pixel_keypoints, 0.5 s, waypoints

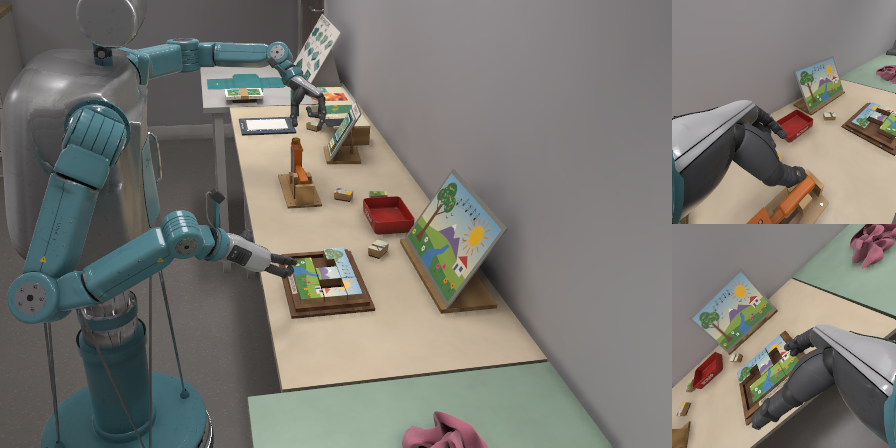R -139 50 1362, 25 -9 96, 80 58 -16, 96, tips 15 -12 123, 21 106 124, 4 106 125. L -79 -281 1830, -10 99 -12, -99 -9 11, 35, tips 15 -12 124, 15 -81 125, 6 -43 74. Base. Camera 842, 3 -88 -47

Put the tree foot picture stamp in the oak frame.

R411546500 L476287500462348500479350500t500500500i500500500m500500500 B528654498
